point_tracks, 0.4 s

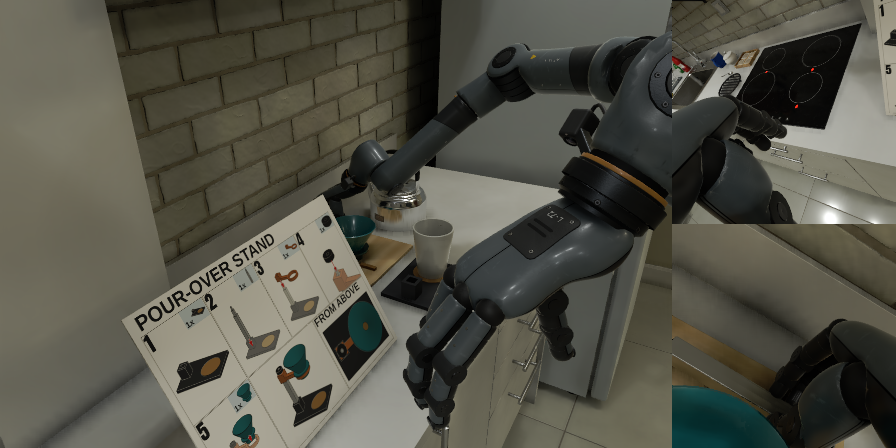R -19 20 1319, -2 95 31, -81 -20 55, 12, tips 17 33 123, 25 62 125, 6 62 124, -14 58 121. L 120 105 407, 5 89 45, 97 -16 20, 96, tips 17 13 122, 29 -106 123, 6 -107 125, -18 -107 121. Base. Camera 1466, -5 -89 -45
0: (328.0, 183.7, 1.282)
1: (332.4, 232.3, 1.311)
2: (322.0, 229.6, 1.328)
3: (0.017, 0.033, 0.123)
4: (0.025, 0.062, 0.125)
5: (0.006, 0.062, 0.124)
6: (-0.014, 0.058, 0.121)
10: (507.0, 220.5, 0.352)
11: (559.3, 345.3, 0.418)
12: (421.1, 377.5, 0.395)
13: (0.017, 0.013, 0.122)
14: (0.029, -0.106, 0.123)
15: (0.006, -0.107, 0.125)
16: (-0.018, -0.107, 0.121)
base: (0.000, 0.000, 0.000)

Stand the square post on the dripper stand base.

0: (322.1, 156.2, 1.240)
1: (326.3, 205.3, 1.281)
2: (319.2, 203.9, 1.290)
3: (0.022, 0.069, 0.106)
4: (0.023, 0.039, 0.115)
5: (0.006, 0.054, 0.120)
6: (-0.013, 0.053, 0.119)
10: (507.6, 220.5, 0.352)
11: (559.8, 345.5, 0.418)
12: (421.5, 377.6, 0.395)
